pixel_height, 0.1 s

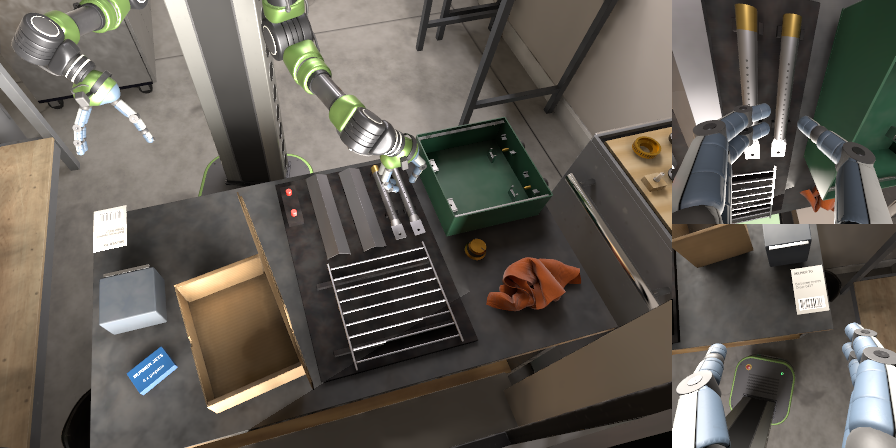R -497 763 662, 10 87 -49, -98 0 -21, 126, tips 0 -75 146, 12 74 147, -12 74 147. L 170 898 651, 21 98 1, 95 -20 25, 30, tips 0 24 145, 12 -23 147, -12 -23 147. Base. Camera 982, 0 86 51, 100 0 0

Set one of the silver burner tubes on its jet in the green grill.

R114141219 L404184065513499514501t500500500i500499500m500499500 B500500500
